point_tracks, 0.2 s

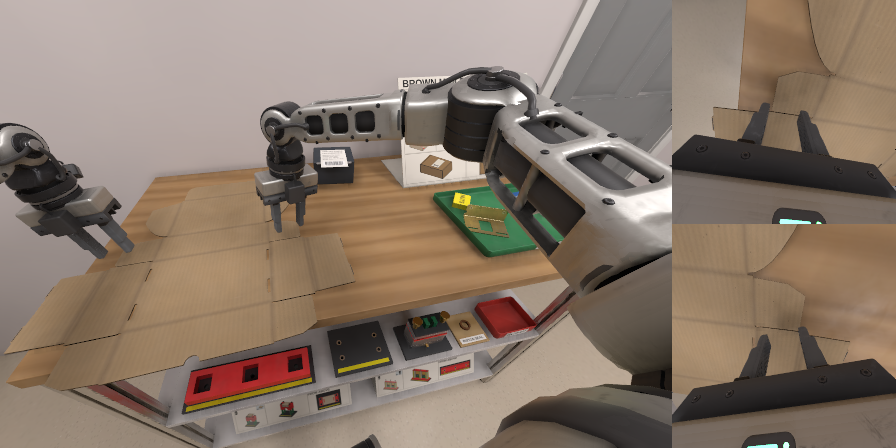R -103 -3 528, -8 79 61, 84 -27 47, 40. L -441 48 476, 10 74 66, 97 -23 11, 40. Base. Head -22 40. Camera 1233, 0 -77 -64
0: (285.8, 171.6, 0.454)
1: (275.0, 225.5, 0.514)
2: (300.6, 218.0, 0.542)
10: (60.0, 198.2, 0.396)
11: (128.3, 243.6, 0.479)
12: (95.9, 251.0, 0.472)
base: (0.000, 0.000, 0.000)
head: (-0.389, 0.699)

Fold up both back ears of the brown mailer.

0: (290.4, 174.3, 0.472)
1: (277.8, 223.6, 0.537)
2: (304.3, 220.4, 0.555)
10: (62.6, 200.3, 0.402)
11: (129.6, 244.7, 0.485)
12: (97.7, 252.0, 0.478)
head: (-0.388, 0.699)
